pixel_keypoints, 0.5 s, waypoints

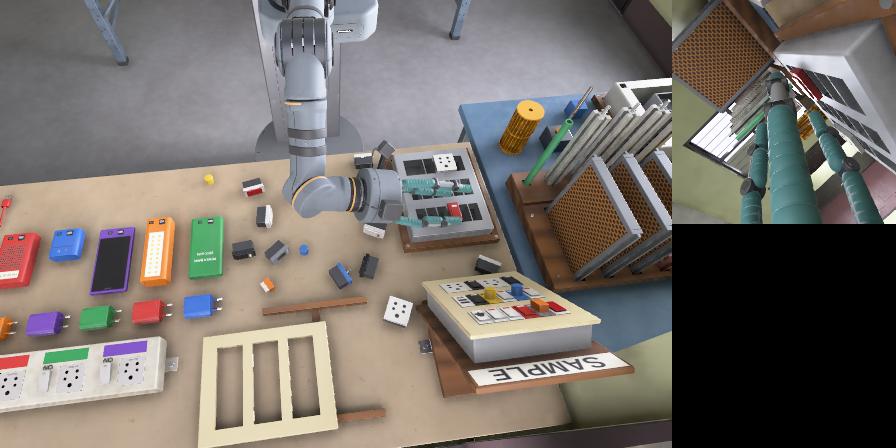R 234 -46 816, 95 3 30, -27 54 80, 63. Base. Camera 773, 1 -49 -87

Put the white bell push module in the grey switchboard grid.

R537403475587412557562466496 B500500500
